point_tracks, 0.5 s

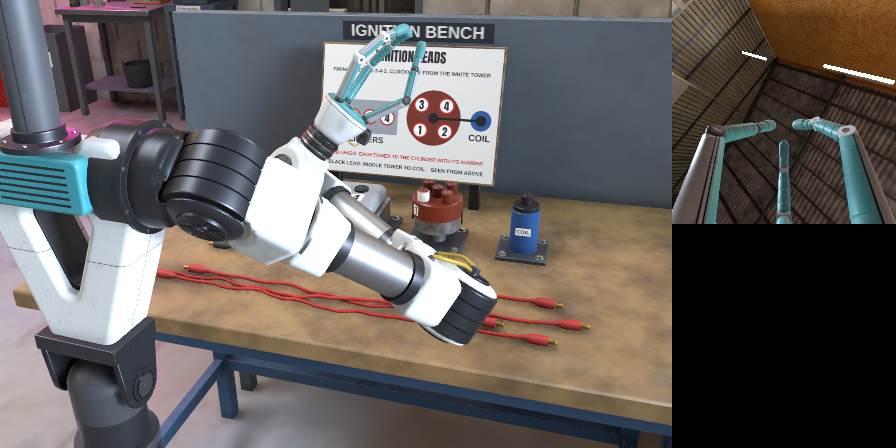R 116 -295 1113, 65 -73 -21, -73 -68 8, 31, tips 0 -21 199, 19 11 200, -19 11 200. Base. Camera 699, -4 -90 -43
0: (358.4, 95.3, 1.138)
1: (420.0, 47.8, 1.111)
2: (396.4, 26.8, 1.115)
3: (0.000, -0.021, 0.199)
4: (0.019, 0.011, 0.200)
5: (-0.019, 0.011, 0.200)
base: (0.000, 0.000, 0.000)

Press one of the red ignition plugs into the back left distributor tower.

0: (415.6, 127.9, 1.193)
1: (473.6, 83.7, 1.187)
2: (457.7, 82.1, 1.232)
3: (0.000, -0.021, 0.200)
4: (0.020, 0.011, 0.200)
5: (-0.020, 0.011, 0.200)
